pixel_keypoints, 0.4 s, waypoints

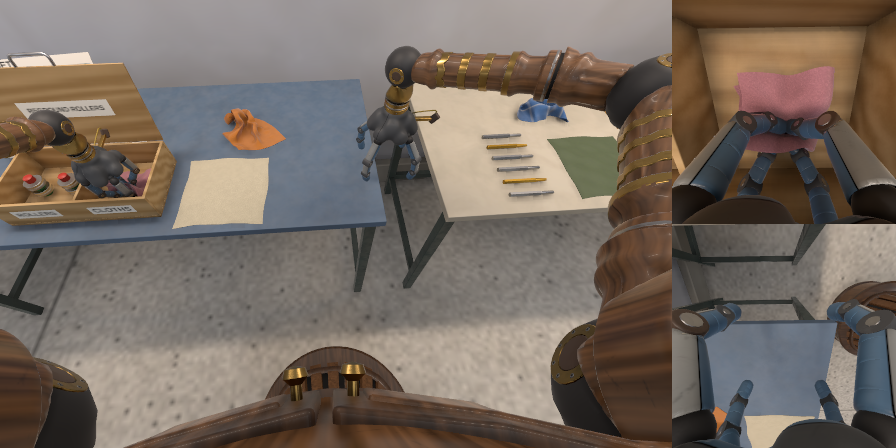R 149 -197 881, 0 52 86, -66 64 -39, 160, tips 0 -90 179, 90 0 179, 0 90 179, -90 0 179. L -681 -113 954, -1 41 91, 66 -68 31, 7, tips 0 14 174, 11 5 172, -2 -13 173, -13 -3 174. Base. Camera 793, 0 -52 -86

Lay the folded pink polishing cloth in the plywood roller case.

R554354499564379497531426501t500500499i500500500m500501500r500500500 L265419497294448496290453499t500490494i485494490m502517489r518504488 B500500500
